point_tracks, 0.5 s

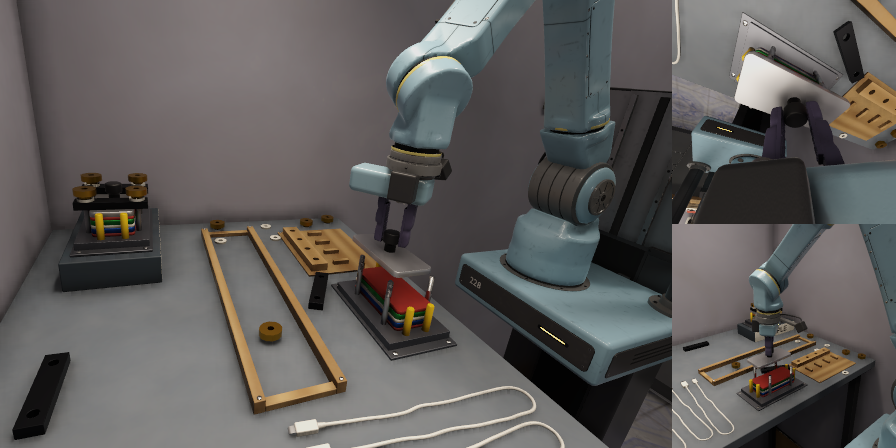R 88 17 529, -11 93 34, -89 -25 37, 23. Camera 318, 11 -93 -34
0: (415.6, 147.6, 0.488)
1: (414.5, 239.6, 0.521)
2: (384.5, 231.5, 0.537)

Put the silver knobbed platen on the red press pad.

0: (424.1, 155.3, 0.496)
1: (419.7, 244.4, 0.532)
2: (396.3, 238.0, 0.545)
